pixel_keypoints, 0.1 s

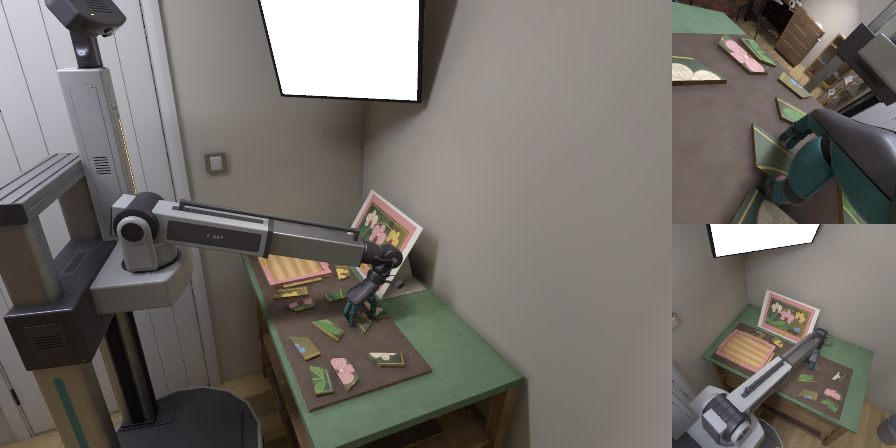R 82 312 1318, 1 91 43, -90 19 -39, 56, tips 15 13 122, 23 86 123, 6 81 123, -9 31 76, -18 32 68. Base. Camera 868, 0 -91 -42

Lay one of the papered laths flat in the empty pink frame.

R524593499531635496517641503t501515498i500496501m500494499r500499496l502500496 B500500500
